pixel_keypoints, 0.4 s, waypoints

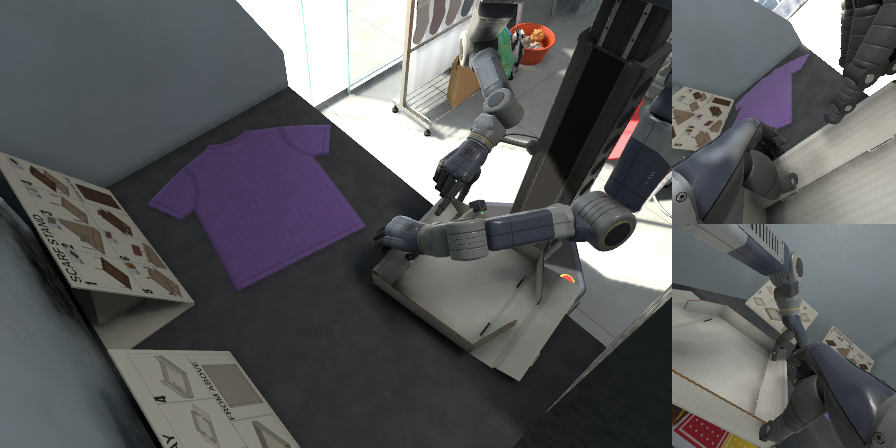R 253 -44 1122, -27 81 52, -60 28 -75, 69, tips 16 -11 123, 15 104 124, 6 43 74, -10 40 66, -21 39 60. L 140 54 1099, -6 50 86, 75 59 -29, 32, tips 15 -24 124, 21 -70 126, 4 -70 125, -12 -71 121, -27 -72 109. Base. Camera 1738, -4 -58 -82

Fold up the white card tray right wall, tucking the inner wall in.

R634398500620462498603476502t501503501i500501500m500500500r500500499l500500500 L572496507570546507555527505t503497500i500500500m500500500r500500500l500500500
